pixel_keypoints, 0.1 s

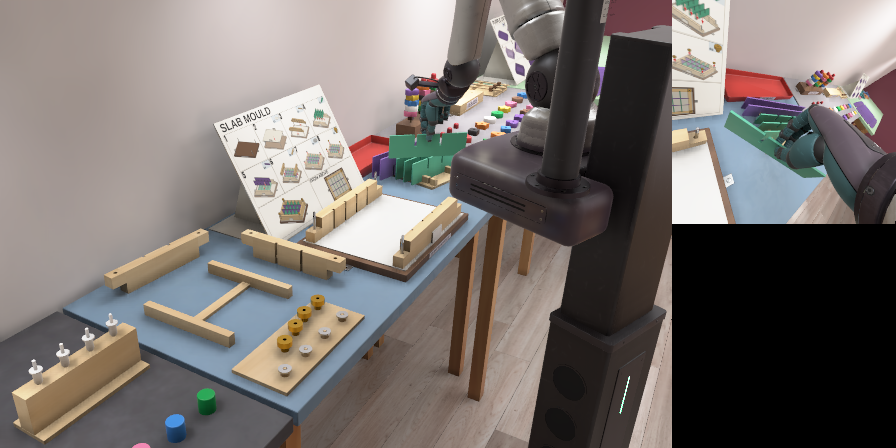R 230 -224 1604, -5 84 54, -18 -54 83, 0, tips 15 39 125, 21 54 125, 4 53 124, -10 40 66, -22 39 59. Base. Camera 1524, 1 -90 -44

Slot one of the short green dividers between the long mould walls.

R588304474584378472583371477t501508498i500495498m500497498r500499500l500500500 B500500500
